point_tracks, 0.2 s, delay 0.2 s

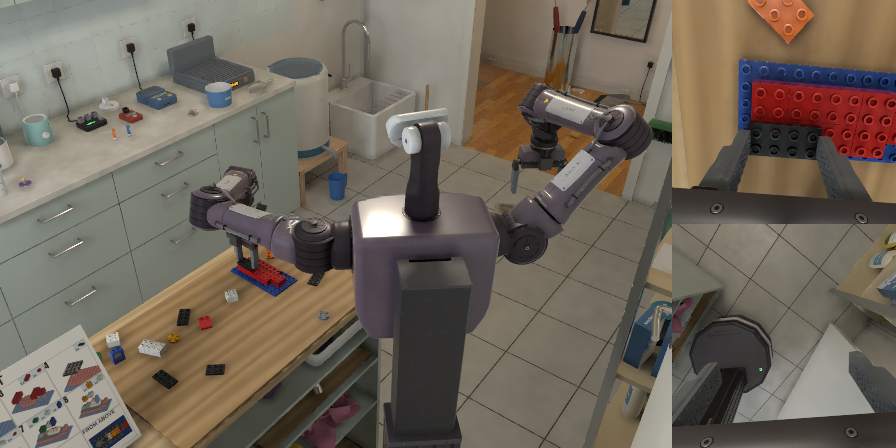R 543 -99 1783, 2 83 56, 100 -4 3, 110. L -270 109 1994, 2 83 56, 77 35 -54, 57. Base. Camera 1270, -2 -83 -56
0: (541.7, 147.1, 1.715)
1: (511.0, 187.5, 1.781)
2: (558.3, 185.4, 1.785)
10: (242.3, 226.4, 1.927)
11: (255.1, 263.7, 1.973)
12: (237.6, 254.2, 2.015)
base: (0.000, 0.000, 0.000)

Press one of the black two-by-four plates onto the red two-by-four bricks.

0: (541.7, 147.1, 1.715)
1: (511.0, 187.4, 1.781)
2: (558.3, 185.5, 1.785)
10: (242.6, 227.3, 1.927)
11: (254.2, 263.9, 1.977)
12: (239.0, 255.6, 2.013)
